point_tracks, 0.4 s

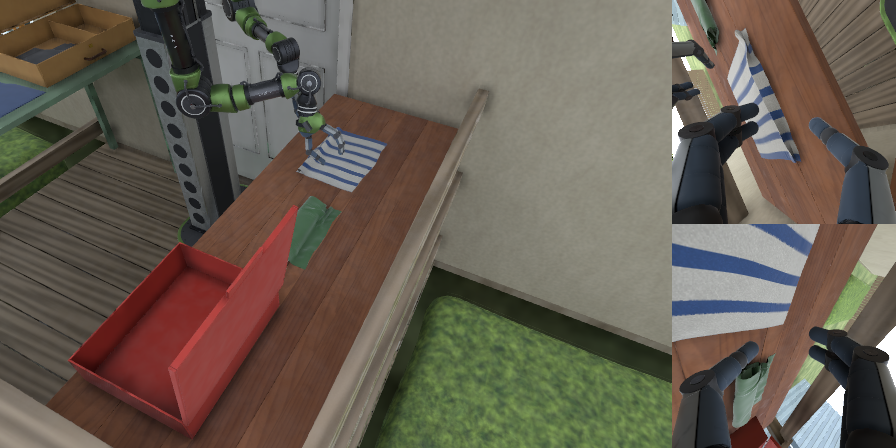R -16 -222 1405, 55 80 25, 81 -42 -41, 55, tips 0 -37 145, 12 36 147, -12 35 147. L -115 -380 1584, 33 94 9, -26 0 97, 55, tips 0 37 145, 12 -35 146, -12 -36 147. Base. Camera 973, 4 -68 -73
0: (309.1, 121.6, 1.374)
1: (320.7, 159.4, 1.420)
2: (339.6, 148.0, 1.389)
3: (0.000, -0.037, 0.145)
4: (0.012, 0.036, 0.147)
5: (-0.012, 0.035, 0.147)
10: (291.9, 85.5, 1.574)
11: (301.3, 120.1, 1.621)
12: (305.3, 115.1, 1.548)
13: (0.000, 0.037, 0.145)
14: (0.012, -0.035, 0.146)
15: (-0.012, -0.036, 0.147)
base: (0.000, 0.000, 0.000)

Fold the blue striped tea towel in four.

0: (321.9, 118.5, 1.385)
1: (328.2, 155.0, 1.452)
2: (342.9, 152.7, 1.393)
3: (0.000, -0.037, 0.146)
5: (-0.012, 0.036, 0.147)
10: (291.7, 90.5, 1.531)
11: (299.9, 126.2, 1.578)
12: (315.3, 117.9, 1.533)
15: (-0.012, -0.036, 0.146)
